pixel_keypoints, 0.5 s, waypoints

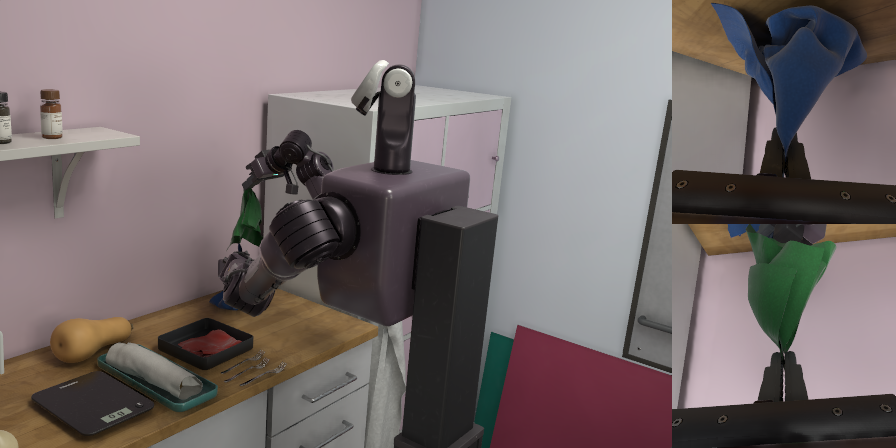R -233 -105 1961, -64 42 65, -64 18 -75, 2. L -279 129 2097, -15 8 99, -99 -2 -15, 3. Base. Camera 1708, 6 -96 -27

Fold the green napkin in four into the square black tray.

R438409500416438501408441498 L402567501396570501407570502 B500500500
